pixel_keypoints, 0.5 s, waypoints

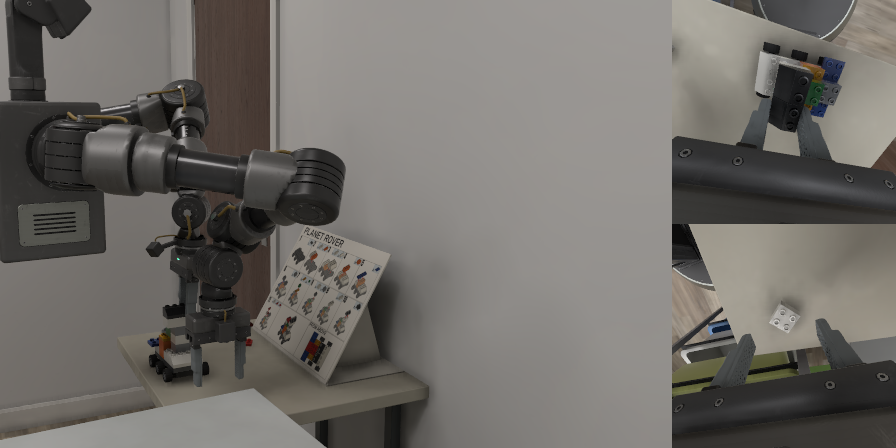R -218 282 1342, -1 99 16, 86 -7 51, 71. L -316 178 1527, -7 99 13, -52 -14 84, 31. Base. Camera 571, 1 -99 -16

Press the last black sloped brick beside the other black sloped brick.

R382639501369738501396724502 L357524504349602507360612502 B500500500
